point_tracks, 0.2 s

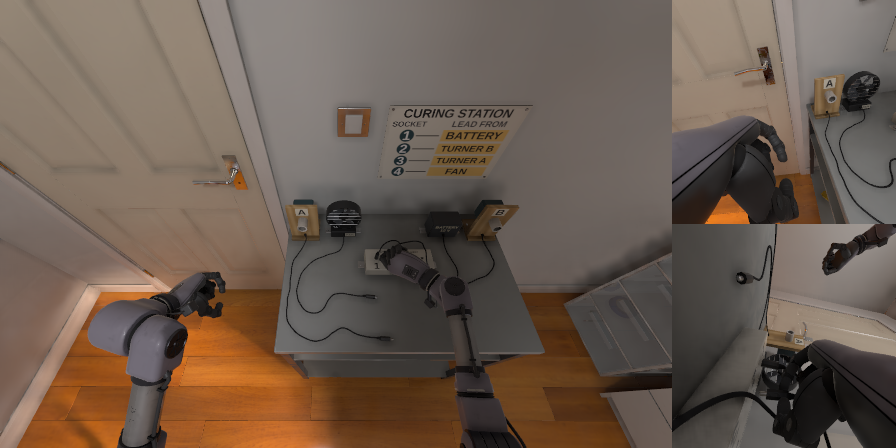R 179 83 829, -10 -53 84, -97 -13 -19, 1, tips 15 35 108, 22 56 109, 5 45 62, -12 43 56, -28 40 51. L -275 183 636, 41 51 76, 26 73 -63, 11, tips 16 -28 108, 22 -64 109, 5 -44 74, -11 -40 66, -27 -38 60. Base. Head 0 54. Camera 1603, 0 -58 -81
0: (403.6, 275.7, 0.728)
1: (394.6, 249.6, 0.831)
2: (388.5, 248.9, 0.827)
3: (0.015, 0.035, 0.108)
4: (0.022, 0.056, 0.109)
5: (0.005, 0.045, 0.062)
6: (-0.012, 0.043, 0.056)
7: (-0.028, 0.040, 0.051)
10: (179.3, 281.5, 0.546)
11: (221.6, 304.3, 0.627)
12: (221.7, 292.7, 0.646)
13: (0.016, -0.028, 0.108)
14: (0.022, -0.064, 0.109)
15: (0.005, -0.044, 0.074)
16: (-0.011, -0.040, 0.066)
17: (-0.027, -0.038, 0.060)
base: (0.000, 0.000, 0.000)
head: (0.001, 0.949)

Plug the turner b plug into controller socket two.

0: (403.7, 275.9, 0.730)
1: (394.6, 249.6, 0.833)
2: (388.7, 248.9, 0.829)
3: (0.017, 0.043, 0.105)
4: (0.022, 0.048, 0.105)
6: (-0.012, 0.042, 0.056)
7: (-0.027, 0.040, 0.051)
10: (179.4, 281.5, 0.546)
11: (221.7, 304.2, 0.627)
12: (221.8, 292.6, 0.646)
13: (0.015, -0.028, 0.108)
14: (0.022, -0.065, 0.109)
15: (0.005, -0.043, 0.075)
17: (-0.027, -0.037, 0.060)
head: (-0.001, 0.949)
